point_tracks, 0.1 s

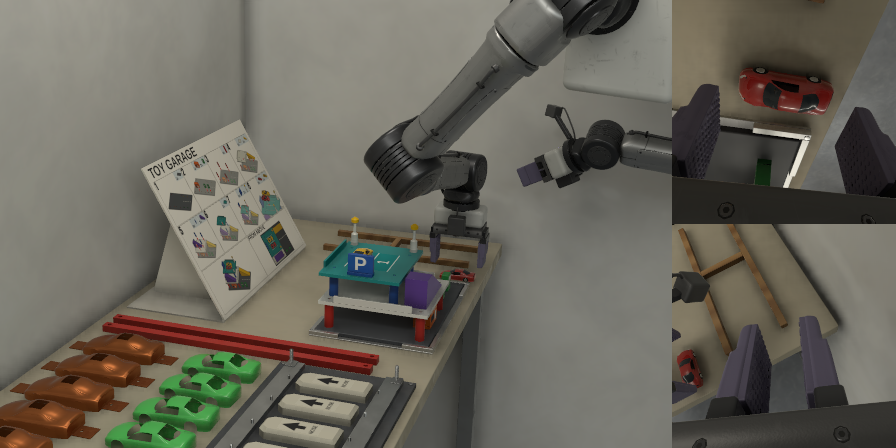R 390 -100 2046, -68 29 67, 63 -24 74, 23. L 239 64 1983, -2 95 31, 95 11 -29, 80. Base. Camera 724, 2 -95 -31
0: (578.9, 153.2, 1.966)
1: (523.4, 175.5, 2.030)
2: (533.9, 171.2, 2.062)
10: (460.9, 197.0, 1.947)
11: (482.8, 259.2, 1.969)
12: (432.2, 252.9, 1.998)
base: (0.000, 0.000, 0.000)

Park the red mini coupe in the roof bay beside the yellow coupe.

10: (460.8, 199.5, 1.948)
11: (482.6, 261.6, 1.971)
12: (432.1, 255.2, 2.000)
